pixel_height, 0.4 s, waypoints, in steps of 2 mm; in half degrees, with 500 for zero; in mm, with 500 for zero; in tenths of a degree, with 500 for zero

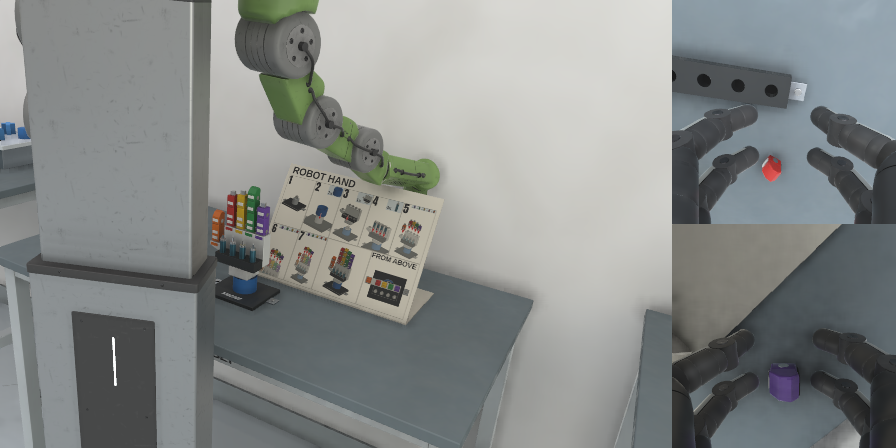R 208 658 1471, -19 98 -7, -35 0 94, 42, tips 19 -29 146, 18 29 147, -18 29 146, -18 -29 146. L -534 572 1561, 0 100 1, -94 0 35, 38, tips 18 27 146, 18 -27 146, -18 -28 147, -18 27 147. Base. Camera 1442, 3 35 94, 100 -9 0

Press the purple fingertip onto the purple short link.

R390264391500500500499t500501500i500500500m500496500r500504500 L122199435500500500501i500500500m500500500r500500499 B500500500
